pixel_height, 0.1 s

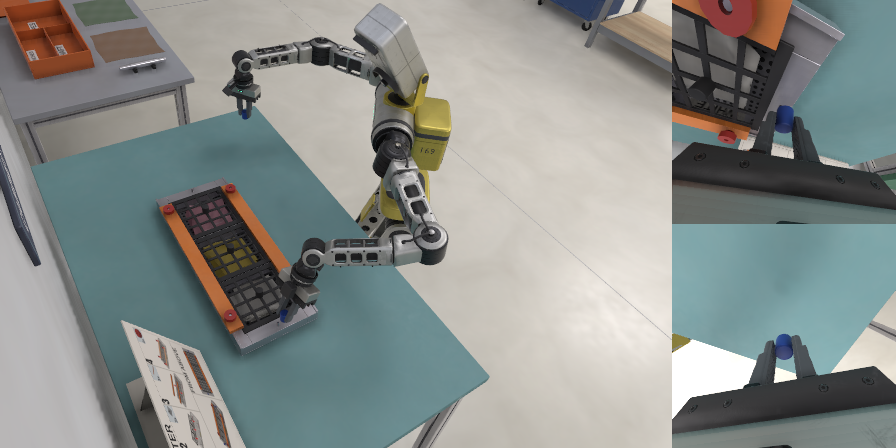R -230 1149 1609, 0 100 0, -93 0 36, 23. L -24 1183 768, -31 91 -28, 68 0 -73, 23. Base. Camera 1267, 7 73 68, 100 -9 0

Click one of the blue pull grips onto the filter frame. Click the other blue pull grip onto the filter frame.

R244112118500500500487 L280314085500500500487 B500500500
